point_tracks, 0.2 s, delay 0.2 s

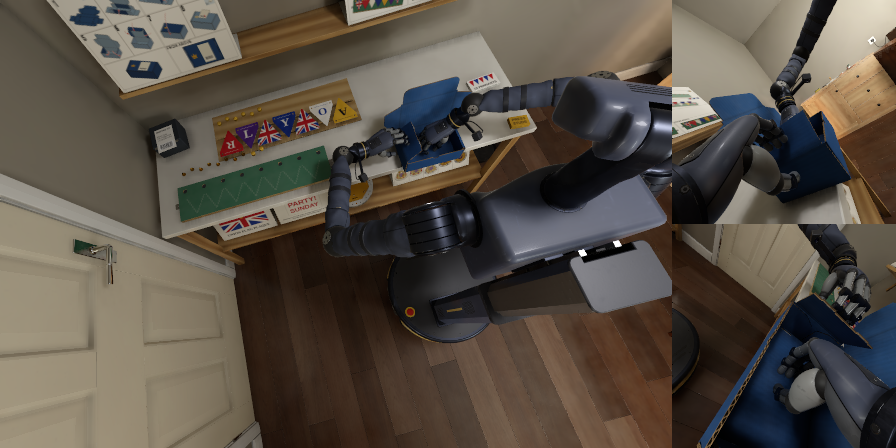R 367 -286 1158, 9 32 94, -96 27 0, 16, tips 16 34 122, 21 64 124, 4 66 124, -13 70 121, -27 72 109. L 230 -277 1097, 71 -4 70, -60 50 63, 48, tips 15 -16 125, 20 -81 126, 4 -78 125, -13 -80 122, -27 -79 110. Base. Camera 1806, -10 -31 -94
0: (437.6, 130.0, 1.045)
1: (434.8, 147.7, 1.158)
2: (425.8, 150.2, 1.158)
3: (0.016, 0.034, 0.122)
4: (0.021, 0.064, 0.124)
5: (0.004, 0.066, 0.124)
6: (-0.013, 0.070, 0.121)
7: (-0.027, 0.072, 0.109)
10: (378.1, 142.2, 1.012)
11: (391.5, 153.2, 1.118)
12: (405.0, 141.0, 1.075)
13: (0.015, -0.016, 0.125)
14: (0.020, -0.081, 0.126)
15: (0.004, -0.078, 0.125)
16: (-0.013, -0.080, 0.122)
17: (-0.027, -0.079, 0.110)
base: (0.000, 0.000, 0.000)

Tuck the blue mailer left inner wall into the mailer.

0: (437.7, 130.9, 1.051)
1: (437.9, 147.6, 1.164)
2: (423.6, 151.6, 1.164)
3: (0.014, 0.020, 0.125)
4: (0.022, 0.074, 0.126)
5: (0.004, 0.072, 0.125)
10: (383.2, 141.3, 1.016)
11: (398.0, 151.3, 1.115)
12: (408.7, 142.1, 1.082)
13: (0.015, -0.023, 0.125)
14: (0.021, -0.070, 0.126)
15: (0.004, -0.071, 0.125)
16: (-0.013, -0.071, 0.122)
17: (-0.027, -0.073, 0.109)
